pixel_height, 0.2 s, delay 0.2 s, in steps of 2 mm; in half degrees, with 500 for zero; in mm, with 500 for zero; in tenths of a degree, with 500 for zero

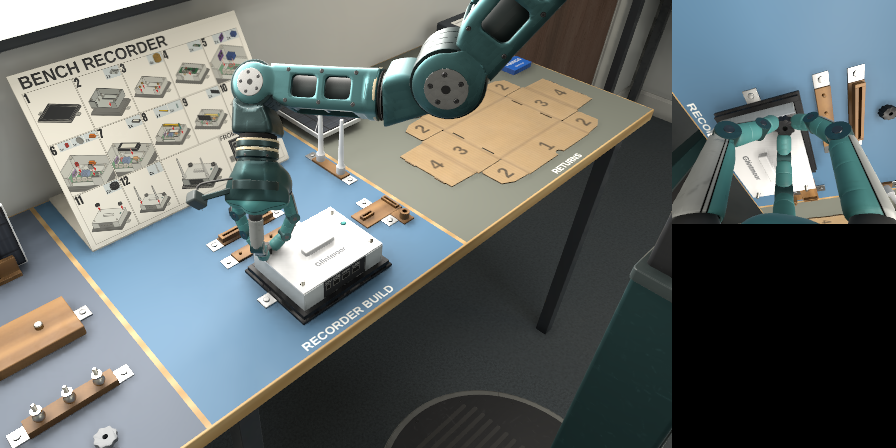R -105 619 673, 1 100 -1, 6 1 100, 16, tips 0 -16 152, 16 9 153, -13 8 151. Base. Camera 1486, 0 65 76, 100 -1 0

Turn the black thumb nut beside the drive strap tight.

R264245433500500500505t500497500i502501501m498502500 B500500500
